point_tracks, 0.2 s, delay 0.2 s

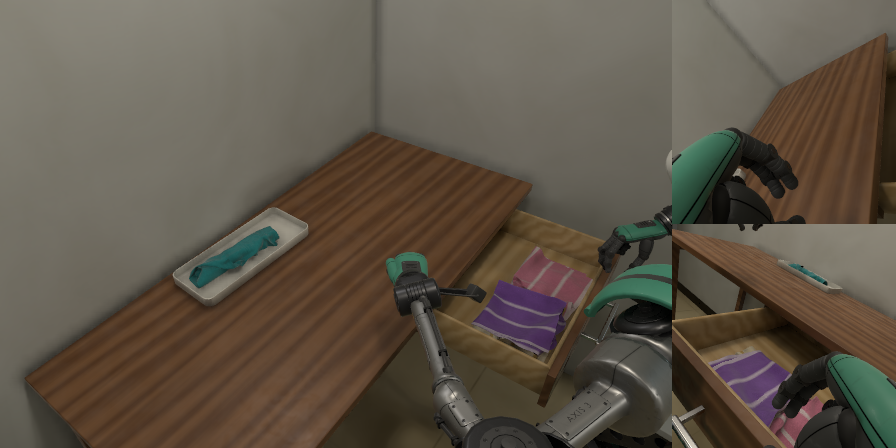R 671 107 1254, -25 90 36, -96 -28 4, 32, tips 15 23 124, 23 70 125, 6 70 125, -10 40 66, -21 39 59. L 155 129 1067, 4 52 85, -2 86 -52, 22, tips 15 -28 124, 24 -65 125, 6 -66 125, -10 -40 66, -21 -39 59. Base. Camera 1708, -4 -78 -62
0: (640.2, 222.8, 1.210)
1: (627.6, 271.2, 1.253)
2: (606.2, 264.9, 1.255)
3: (0.015, 0.023, 0.124)
4: (0.023, 0.070, 0.125)
5: (0.006, 0.070, 0.125)
6: (-0.010, 0.040, 0.066)
7: (-0.021, 0.039, 0.059)
10: (417.3, 259.6, 0.965)
11: (412.0, 296.4, 1.056)
12: (410.9, 277.2, 1.078)
13: (0.015, -0.028, 0.124)
14: (0.024, -0.065, 0.125)
15: (0.006, -0.066, 0.125)
16: (-0.010, -0.040, 0.066)
17: (-0.021, -0.039, 0.059)
base: (0.000, 0.000, 0.000)

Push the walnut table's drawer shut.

0: (658.8, 248.0, 1.200)
1: (635.3, 293.4, 1.248)
2: (615.1, 282.4, 1.254)
3: (0.015, 0.024, 0.124)
4: (0.023, 0.071, 0.125)
7: (-0.021, 0.040, 0.058)
10: (417.3, 259.6, 0.964)
11: (412.0, 296.6, 1.056)
12: (410.8, 277.2, 1.078)
13: (0.015, -0.028, 0.125)
14: (0.024, -0.066, 0.126)
17: (-0.021, -0.040, 0.059)
